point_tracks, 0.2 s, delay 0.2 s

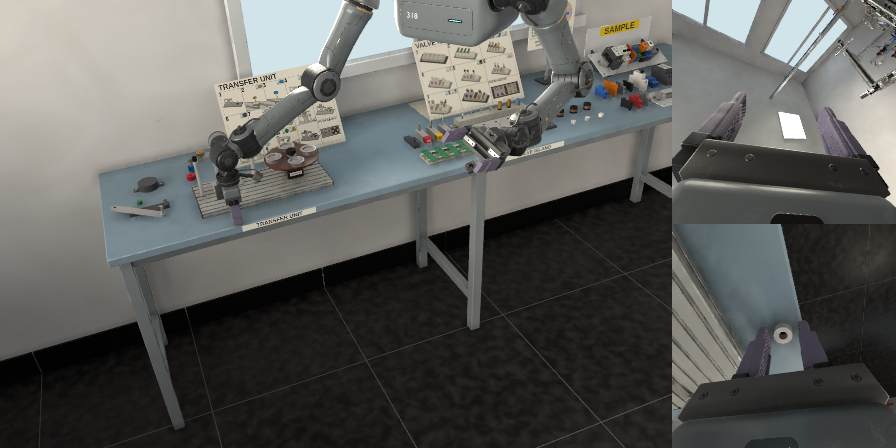R -306 -22 1976, 9 83 55, 26 51 -82, 38. L 286 -162 1433, -69 20 -70, 61 68 -40, 94. Base. Camera 1871, -9 -83 -55
0: (228.5, 182.1, 1.911)
1: (234.3, 211.2, 2.000)
2: (236.8, 220.6, 1.953)
10: (491.0, 144.4, 1.516)
11: (481.0, 166.9, 1.410)
12: (445.9, 134.4, 1.456)
base: (0.000, 0.000, 0.000)

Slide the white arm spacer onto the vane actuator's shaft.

0: (228.6, 183.0, 1.913)
1: (234.4, 212.0, 2.002)
2: (236.9, 221.5, 1.955)
10: (491.1, 144.4, 1.517)
11: (481.1, 166.9, 1.410)
12: (446.0, 134.4, 1.456)
